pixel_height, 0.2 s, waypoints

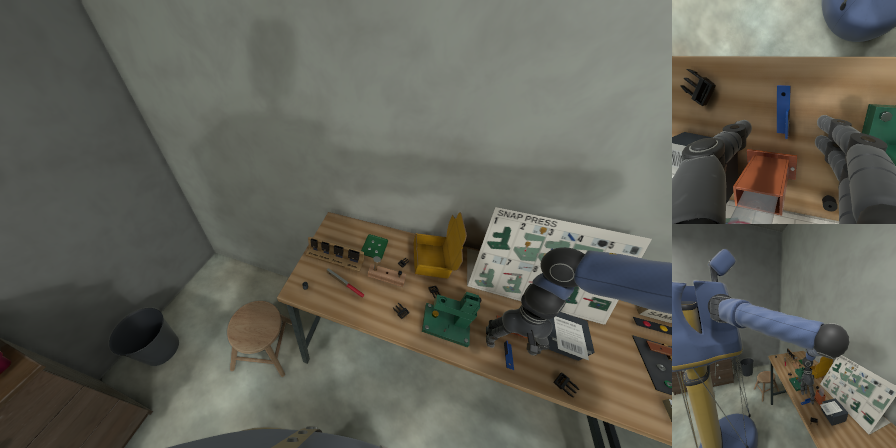R 547 830 307, 16 99 -4, -91 16 38, 90, tips 0 -57 184, 15 55 185, -15 56 185. Base. Camera 882, 0 70 71, 100 1 0

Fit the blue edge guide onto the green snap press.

R511342052500500500563t500467493i500535493m500535493 B500500500
